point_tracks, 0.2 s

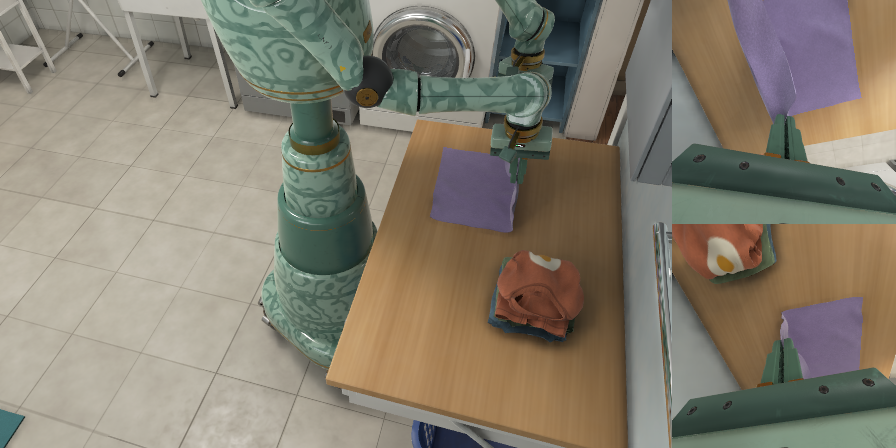R 379 -99 1181, 16 65 74, -95 -11 30, 3. L 430 -259 1320, 9 77 63, -67 -42 61, 2. Base. Camera 1790, -6 -68 -73
0: (520.9, 131.1, 1.092)
1: (521.9, 176.0, 1.177)
2: (510.4, 175.0, 1.184)
10: (525.3, 63.3, 1.244)
11: (514.9, 110.7, 1.326)
12: (523.2, 113.6, 1.313)
base: (0.000, 0.000, 0.000)

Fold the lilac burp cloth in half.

0: (514.6, 134.6, 1.103)
1: (514.8, 178.7, 1.189)
2: (502.2, 177.4, 1.197)
10: (518.6, 67.6, 1.256)
11: (507.2, 113.9, 1.340)
12: (515.2, 117.1, 1.326)
